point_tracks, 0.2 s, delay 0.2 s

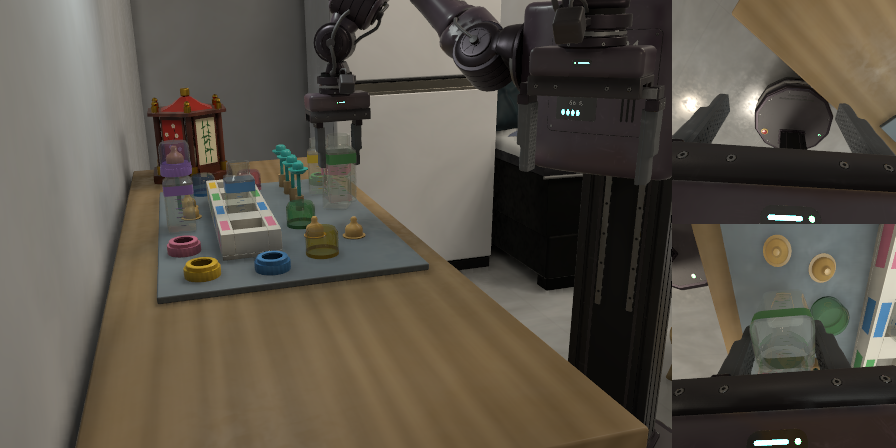R 6 -119 1195, 3 95 30, -96 11 -26, 54. L 259 -62 682, 3 95 30, -77 -16 61, 110. Base. Camera 384, -3 -95 -30
0: (335.9, 92.4, 1.160)
1: (357.0, 156.6, 1.205)
2: (318.8, 160.1, 1.186)
10: (590.8, 46.4, 0.646)
11: (522.6, 158.0, 0.722)
12: (647.2, 171.5, 0.642)
base: (0.000, 0.000, 0.000)

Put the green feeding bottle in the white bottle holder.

0: (292.8, 83.0, 1.183)
1: (313.7, 146.5, 1.227)
2: (278.6, 149.5, 1.211)
10: (589.9, 46.6, 0.646)
11: (521.8, 158.2, 0.722)
12: (646.3, 171.8, 0.643)
